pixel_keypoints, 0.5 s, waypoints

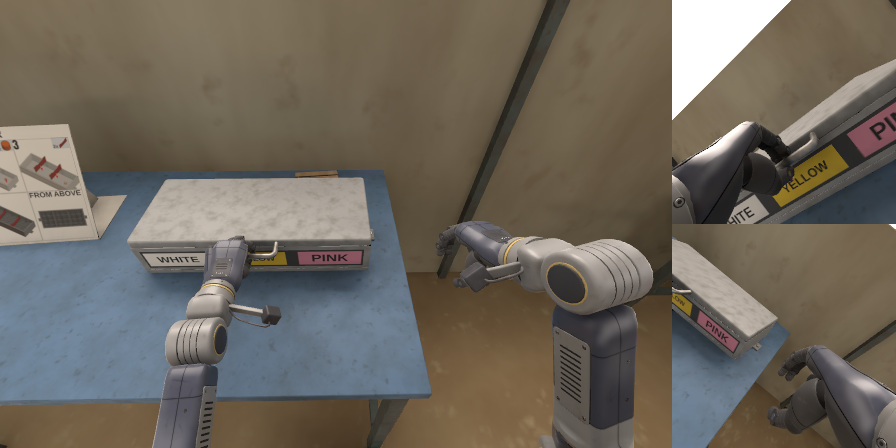R 209 74 537, -11 55 83, -17 -83 53, 46, tips 15 16 124, 24 77 125, 6 78 125, -10 40 66, -22 39 60. L -194 71 657, -2 5 100, 1 100 -5, 1, tips 16 -40 123, 24 -57 126, 6 -54 124, -10 -43 56, -22 -42 51. Base. Head 0 45. Camera 616, 0 -71 -71

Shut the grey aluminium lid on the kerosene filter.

R649507500620583503607538498t500501500i500500500m500500500r500500500l500500500 L394553501412561500412532501t499512501i499491500m501489501r500502508l501503506 B500500500
